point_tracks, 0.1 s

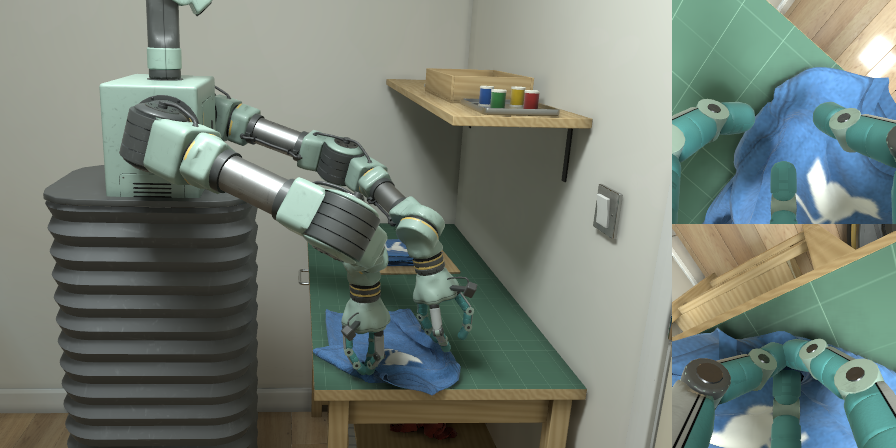R 62 284 1329, 4 96 29, -60 -21 77, 0, tips 0 -5 147, 6 2 148, -8 6 146. L 225 230 1346, 26 94 23, -30 31 -90, 42, tips 0 29 147, 25 -15 146, -25 -15 147. Base. Camera 672, 3 -96 -28
0: (364.8, 310.0, 1.294)
1: (369.5, 367.2, 1.321)
2: (363.2, 363.4, 1.337)
3: (0.000, -0.005, 0.147)
4: (0.006, 0.002, 0.148)
5: (-0.008, 0.006, 0.146)
10: (433.1, 282.4, 1.318)
11: (444.3, 344.1, 1.318)
12: (449.0, 329.8, 1.374)
13: (0.000, 0.029, 0.147)
14: (0.025, -0.015, 0.146)
15: (-0.025, -0.015, 0.147)
base: (0.000, 0.000, 0.000)

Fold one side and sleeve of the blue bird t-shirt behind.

0: (364.8, 310.0, 1.294)
1: (375.5, 370.7, 1.308)
2: (357.5, 360.0, 1.351)
3: (0.000, 0.021, 0.128)
4: (-0.028, -0.016, 0.117)
5: (0.022, -0.013, 0.121)
10: (434.0, 277.2, 1.315)
11: (444.3, 338.4, 1.322)
12: (446.2, 323.4, 1.379)
14: (0.026, -0.015, 0.147)
